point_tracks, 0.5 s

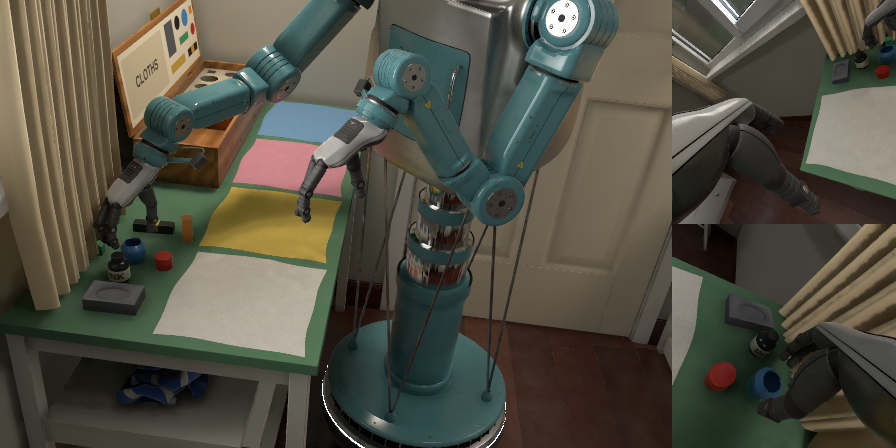R -375 18 1305, -7 85 52, -68 34 -65, 62, tips 15 8 124, 21 85 125, 4 85 126. L -6 -36 1113, -7 85 52, 77 -28 57, 96, tips 15 12 123, 21 -106 124, 4 -106 125. Base. Camera 1493, 7 -85 -52
0: (125.7, 175.1, 1.243)
1: (149.8, 225.5, 1.332)
2: (111.1, 240.9, 1.279)
3: (0.015, 0.008, 0.124)
4: (0.021, 0.085, 0.125)
5: (0.004, 0.085, 0.126)
10: (337.2, 129.3, 1.052)
11: (359.3, 190.5, 1.147)
12: (301.9, 209.8, 1.080)
13: (0.015, 0.012, 0.123)
14: (0.021, -0.106, 0.124)
15: (0.004, -0.106, 0.125)
base: (0.000, 0.000, 0.000)

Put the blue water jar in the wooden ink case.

0: (126.4, 181.8, 1.249)
1: (150.3, 231.5, 1.338)
2: (111.8, 247.0, 1.285)
3: (0.015, 0.009, 0.124)
